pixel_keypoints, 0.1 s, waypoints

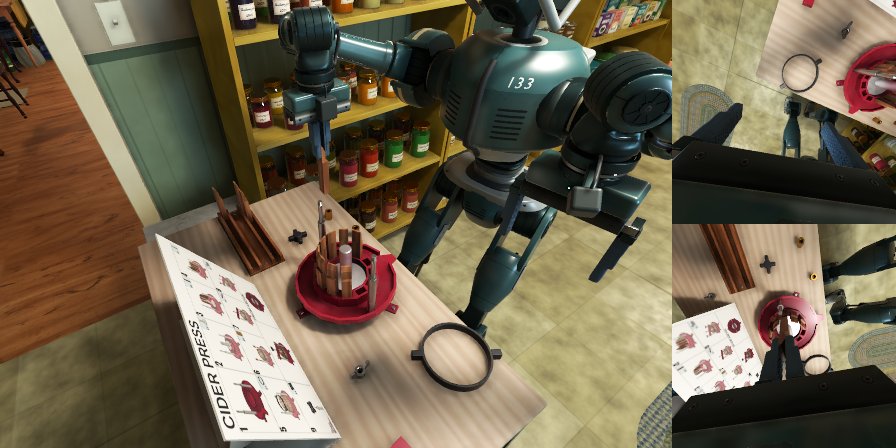R -29 -144 673, 4 75 66, 86 -36 36, 6. L 289 31 468, 4 75 66, -67 -47 57, 110. Base. Camera 1438, -4 -75 -66

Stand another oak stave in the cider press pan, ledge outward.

R509303460505401466515396462 L750420501666499500764572501 B501500500
